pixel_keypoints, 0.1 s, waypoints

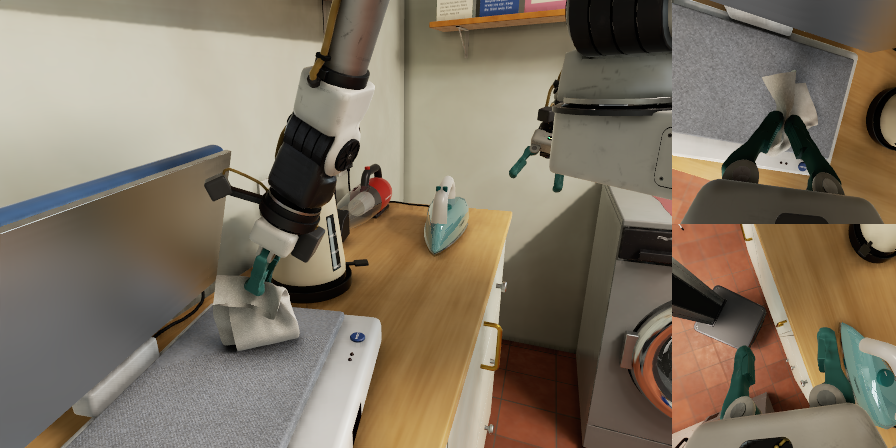R 395 -90 854, -42 91 -2, -83 -37 42, 70. L -94 69 530, -41 82 40, 26 -32 91, 3. Camera 409, -5 -95 -32

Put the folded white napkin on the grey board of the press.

R722350500721442500675420500 L449509447418624457407642447
